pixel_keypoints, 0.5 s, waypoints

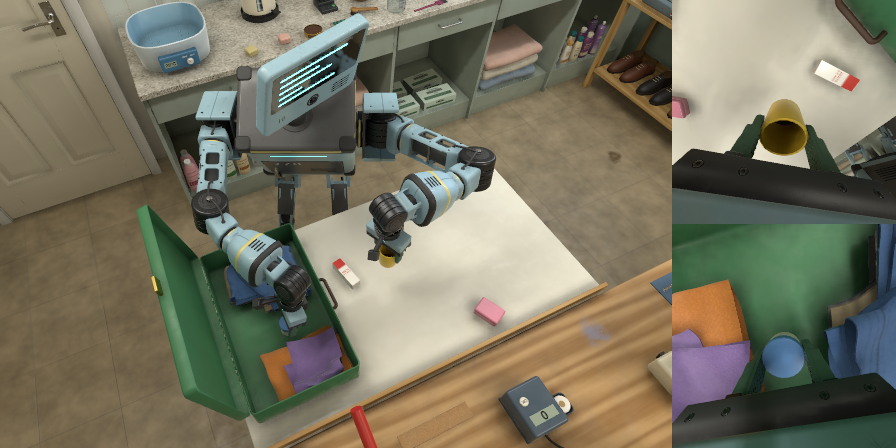R -133 280 1287, -12 64 76, -43 -72 54, 49. L 144 77 1259, 11 50 86, -74 -53 40, 54. Base. Camera 1240, -3 -58 -81

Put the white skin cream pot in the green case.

R454616500457667497446629504 L551508500542530499561551501 B500500500
